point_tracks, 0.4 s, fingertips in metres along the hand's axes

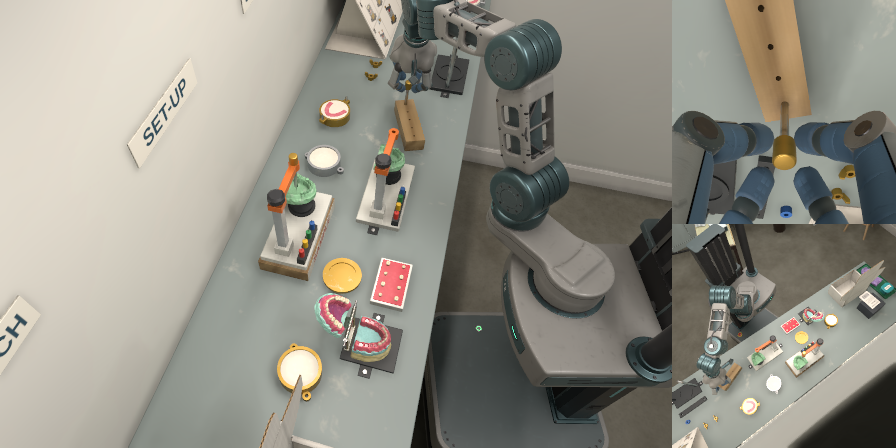R 188 -368 1280, 3 34 94, -64 -71 29, 29, tips 0 -24 158, 24 0 158, 0 24 158, -24 0 157. Base. Camera 947, 0 -58 -82
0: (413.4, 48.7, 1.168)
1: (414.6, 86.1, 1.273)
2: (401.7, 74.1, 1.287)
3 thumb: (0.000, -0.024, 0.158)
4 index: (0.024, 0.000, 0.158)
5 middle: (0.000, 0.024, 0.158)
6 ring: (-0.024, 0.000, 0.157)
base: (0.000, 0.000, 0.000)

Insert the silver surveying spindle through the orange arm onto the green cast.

0: (413.3, 50.2, 1.171)
1: (410.5, 83.8, 1.281)
2: (405.3, 78.9, 1.287)
3 thumb: (0.000, -0.005, 0.151)
4 index: (-0.001, 0.000, 0.147)
5 middle: (0.000, 0.000, 0.147)
6 ring: (0.000, 0.000, 0.148)
